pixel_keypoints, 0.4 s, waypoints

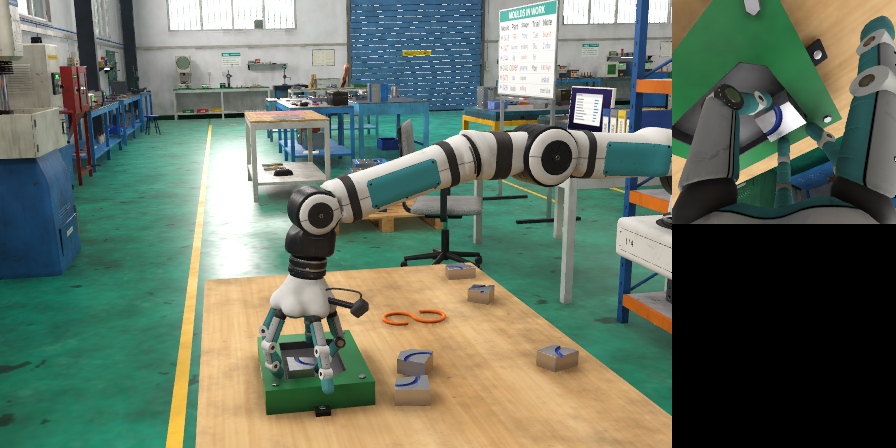R -63 226 1171, -11 98 17, -98 -8 -17, 58, tips 0 -37 146, 106 -35 135, 22 30 146, -22 30 147, -106 -35 135. Base. Camera 520, -2 -98 -21

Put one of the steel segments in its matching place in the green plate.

R467600499484710499433706498t500499500i506498495m500500500r500500500l495499496 B500500500
